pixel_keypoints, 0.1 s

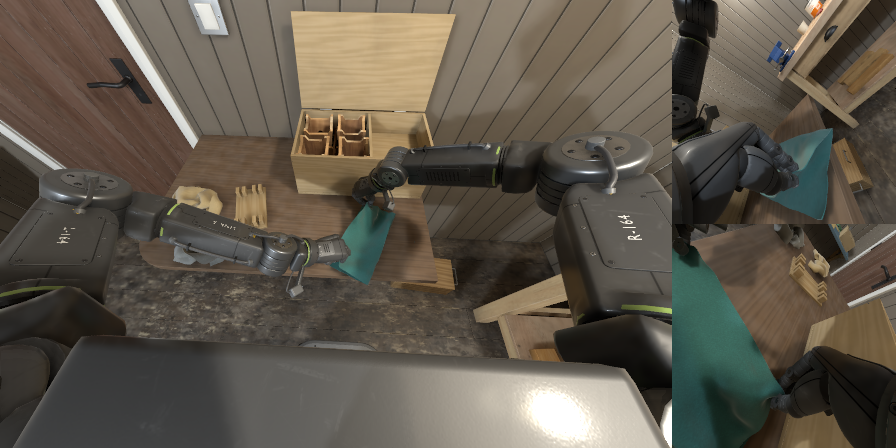R 97 -64 694, 30 37 88, -92 -13 36, 0, tips 12 32 105, 20 39 105, 6 40 106, -9 36 47, -18 35 43. L 14 92 600, 22 29 93, -94 31 13, 0, tips 12 -29 106, 20 -40 105, 7 -42 106, -9 -36 47, -18 -35 43. Base. Head 3 57. Camera 610, 0 -54 -84

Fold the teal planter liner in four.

R522437499533468499527467499t502518493i497493497m498491495r500500500l501499501 L493538500t502479493i497508497m497510495r500500500l501501501 B500500500
